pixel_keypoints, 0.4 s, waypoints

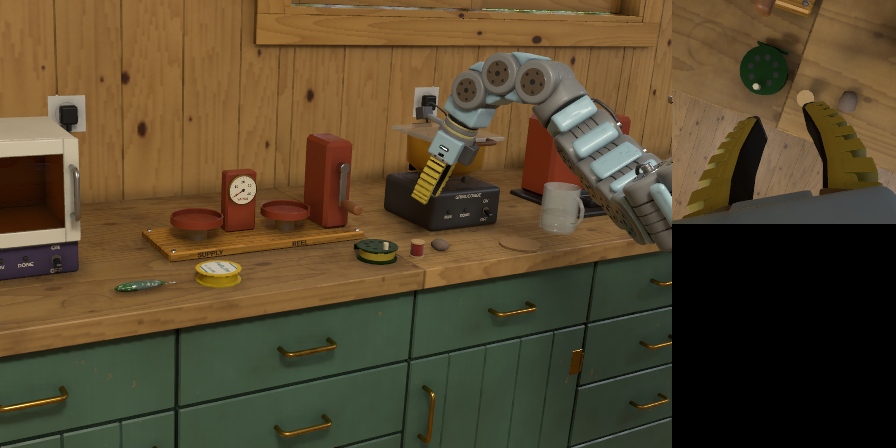R 169 -54 1668, -39 82 43, 44 -24 87, 40. Camera 550, 6 -96 -29

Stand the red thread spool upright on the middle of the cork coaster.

R628405521593487523603478519
